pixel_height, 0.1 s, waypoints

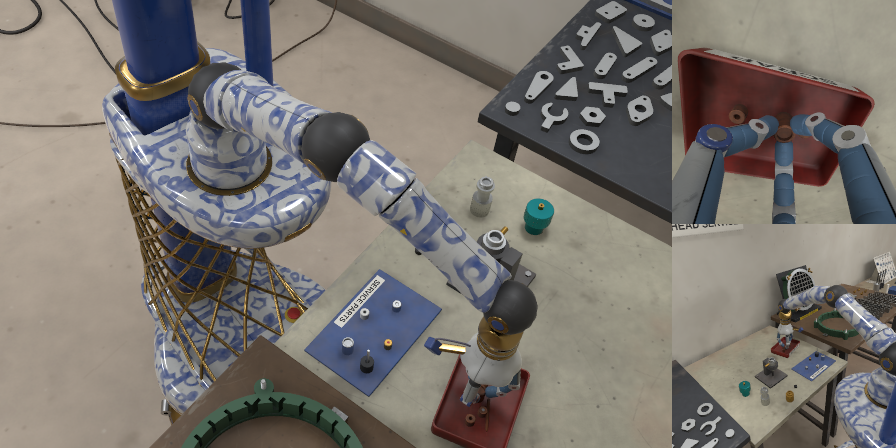R 260 1177 602, 0 100 2, 64 -1 77, 14, tips 0 -14 146, 13 8 147, -14 8 146. Base. Camera 1213, 2 78 62, 100 -2 0

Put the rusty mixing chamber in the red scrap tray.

R479389034500499500486t500510495i487491493m512493493 B500500500
